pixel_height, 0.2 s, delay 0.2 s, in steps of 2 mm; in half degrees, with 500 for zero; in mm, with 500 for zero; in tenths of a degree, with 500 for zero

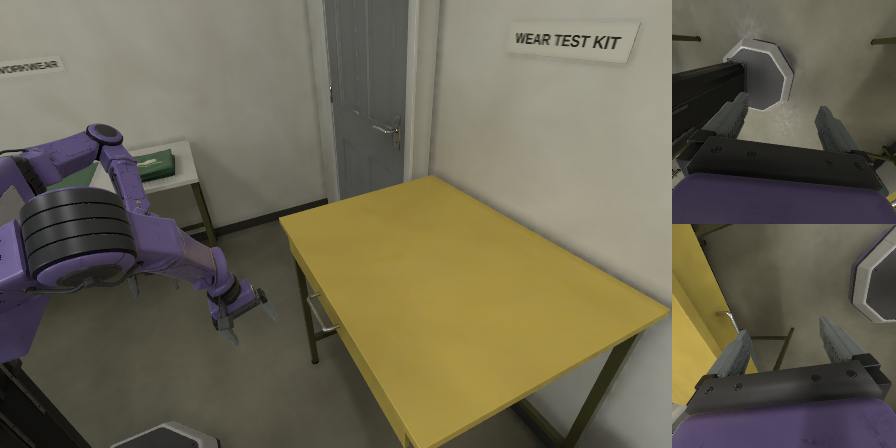R -243 630 569, 24 96 11, -88 26 -39, 94. L -571 655 757, -13 99 -6, 90 14 40, 94. Base. Camera 1502, -4 53 85, 100 8 0

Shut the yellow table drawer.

done
